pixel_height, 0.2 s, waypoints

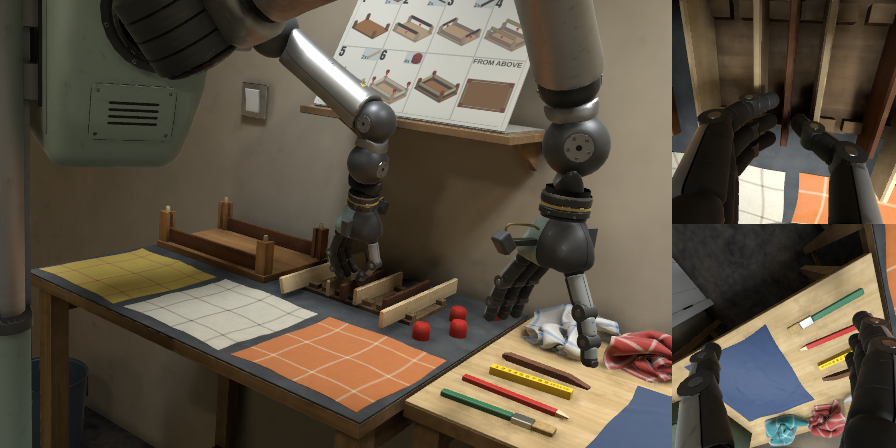R 291 313 824, 0 100 0, -47 0 88, 126, tips 0 -75 145, 23 74 147, 0 74 147, -23 74 147. L 74 419 1330, -1 97 23, 79 14 -59, 13, tips 0 16 145, 23 -14 147, 0 -15 146, -23 -15 146. Base. Camera 480, 2 24 97, 100 -9 0

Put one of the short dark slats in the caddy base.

R543328167500500500500 L353273056499500500499t500500500i500500500m500499500 B500500500
